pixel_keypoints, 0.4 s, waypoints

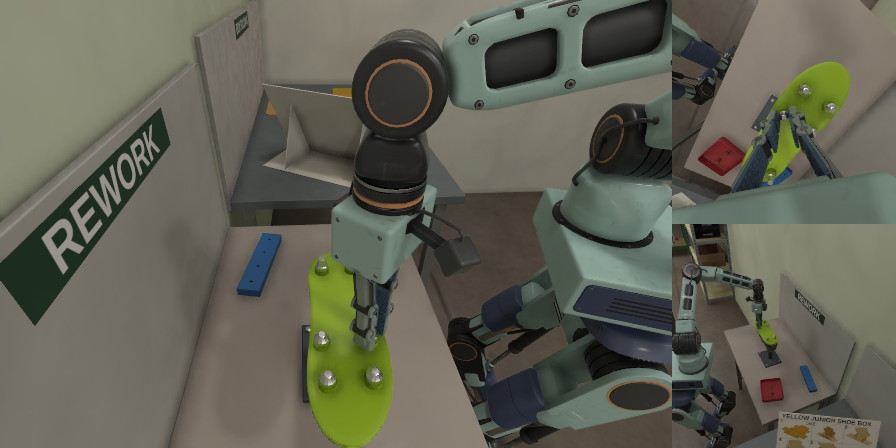R 43 123 421, -2 81 58, -59 46 -66, 17. Base. Camera 576, 2 -81 -58

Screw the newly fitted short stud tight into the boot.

R545536499546650473522651528 B500500500
